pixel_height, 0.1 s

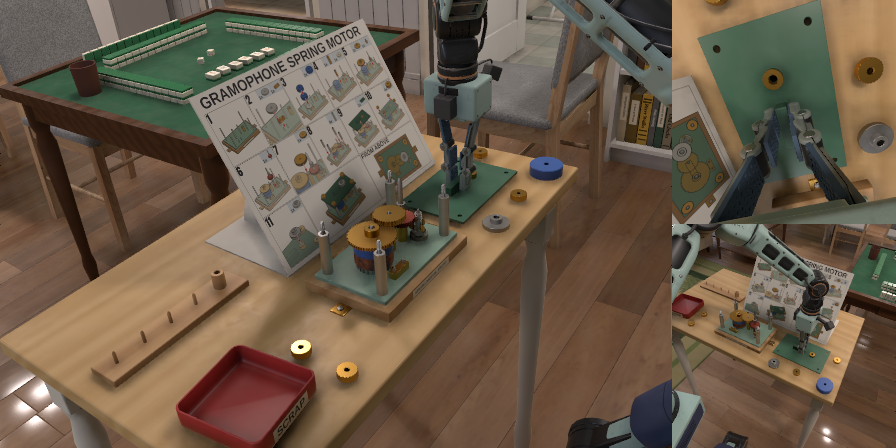R 160 579 1053, 1 100 1, 79 0 -61, 13. Camera 611, -5 53 85, 100 10 0

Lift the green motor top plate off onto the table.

R458178028500500500487
